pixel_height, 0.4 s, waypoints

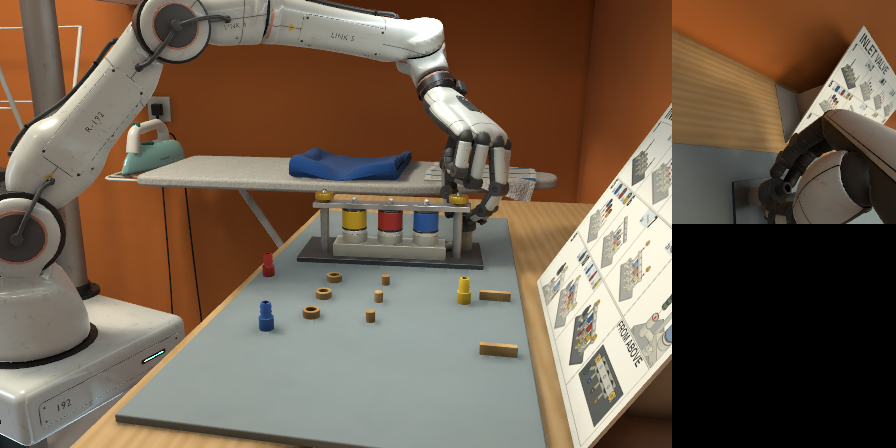R 208 237 972, -15 98 -12, 66 0 -75, 27, tips 20 42 177, 34 90 179, 9 89 178, -14 57 94, -30 56 84. Base. Camera 320, 0 26 97, 100 1 0

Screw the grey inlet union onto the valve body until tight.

R465200097499480501486t504509498i499495498m500499500r500500499l500500499 B500500500
